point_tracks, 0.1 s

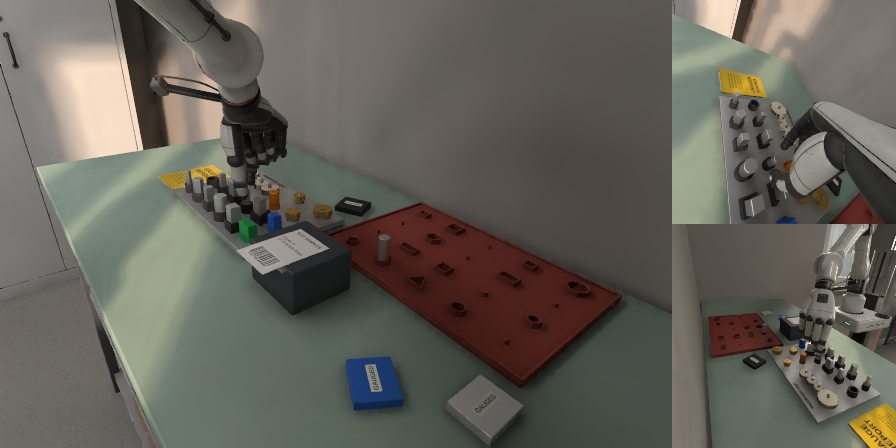R -178 -83 824, -4 88 48, 5 -48 88, 24, tips 21 35 176, 21 99 178, 9 61 105, -14 57 94, -30 56 84. Base. Camera 394, 3 -89 -46
0: (241.8, 122.2, 0.766)
1: (243.1, 186.2, 0.804)
2: (248.5, 177.6, 0.843)
3: (0.021, 0.035, 0.176)
4: (0.021, 0.099, 0.178)
5: (0.009, 0.061, 0.105)
6: (-0.014, 0.057, 0.094)
7: (-0.030, 0.056, 0.084)
base: (0.000, 0.000, 0.000)

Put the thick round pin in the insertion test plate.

0: (251.7, 111.8, 0.744)
1: (252.5, 178.1, 0.782)
2: (257.6, 169.7, 0.821)
4: (0.021, 0.098, 0.178)
5: (0.009, 0.062, 0.106)
7: (-0.030, 0.055, 0.084)
